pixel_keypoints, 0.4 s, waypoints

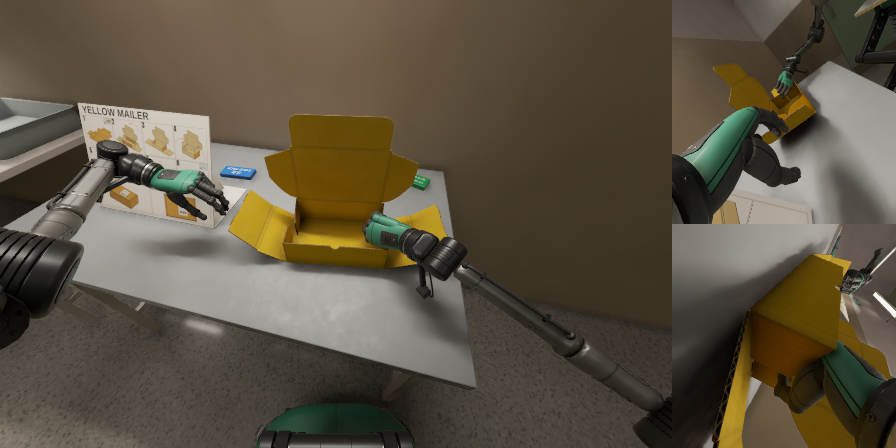R 116 -4 605, 10 -41 90, -99 0 11, 0, tips 18 36 107, 19 50 107, 7 45 63, -10 43 56, -22 42 50. L -314 -29 568, 43 64 64, -90 23 38, 60, tips 15 -9 125, 23 -84 125, 6 -84 125, -10 -40 66, -21 -39 60. Base. Head 0 38. Camera 1270, 0 -69 -73

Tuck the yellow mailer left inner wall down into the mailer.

R544536519545499508538498509t500516490i503487491m500500501r500499500l501500500 L345444545376499535395489541i500501500m500501500r500500500l501500499 B500500500
